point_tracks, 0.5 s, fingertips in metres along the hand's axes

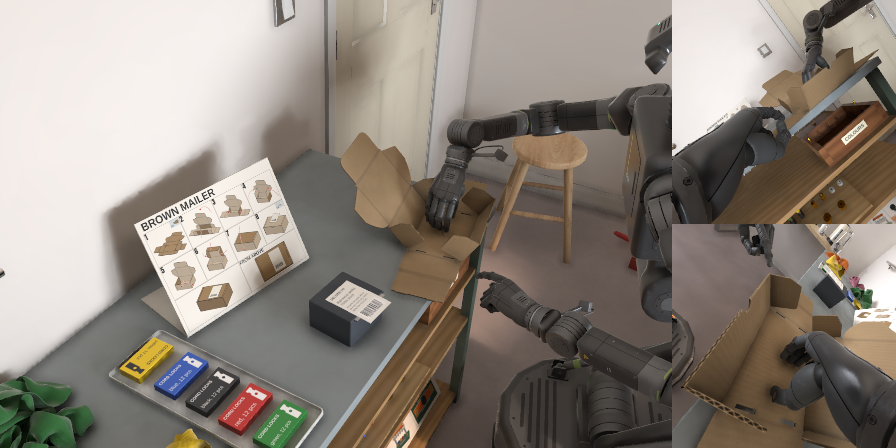R 288 -12 1769, -1 81 59, -45 52 -72, 47, tips 15 20 124, 21 82 125, 4 82 125, -12 84 122, -27 85 109. L 339 176 1541, -42 29 86, 47 88 -7, 0, tips 33 -77 96, 29 -110 121, 5 -40 65, -9 -38 59, -22 -38 55. Base. Camera 1831, 0 -81 -59
0: (453.3, 178.8, 1.699)
1: (452.3, 211.7, 1.794)
2: (443.6, 225.4, 1.745)
3 thumb: (0.015, 0.020, 0.124)
4 index: (0.021, 0.082, 0.125)
5 middle: (0.004, 0.082, 0.125)
6 ring: (-0.012, 0.084, 0.122)
7 little: (-0.027, 0.085, 0.109)
10: (522.6, 290.9, 1.439)
11: (489.4, 306.1, 1.541)
12: (485.1, 298.2, 1.542)
13 thumb: (0.033, -0.077, 0.096)
14 index: (0.029, -0.110, 0.121)
15 middle: (0.005, -0.040, 0.065)
16 ring: (-0.009, -0.038, 0.059)
17 little: (-0.022, -0.038, 0.055)
base: (0.000, 0.000, 0.000)

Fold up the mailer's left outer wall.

0: (453.5, 181.2, 1.704)
1: (453.3, 213.0, 1.803)
2: (443.7, 228.5, 1.748)
3 thumb: (0.015, 0.013, 0.125)
10: (522.4, 290.8, 1.439)
11: (499.8, 325.3, 1.538)
12: (474.5, 279.0, 1.546)
13 thumb: (0.015, 0.012, 0.123)
14 index: (0.021, -0.106, 0.124)
15 middle: (0.004, -0.104, 0.125)
16 ring: (-0.012, -0.105, 0.123)
17 little: (-0.028, -0.101, 0.104)
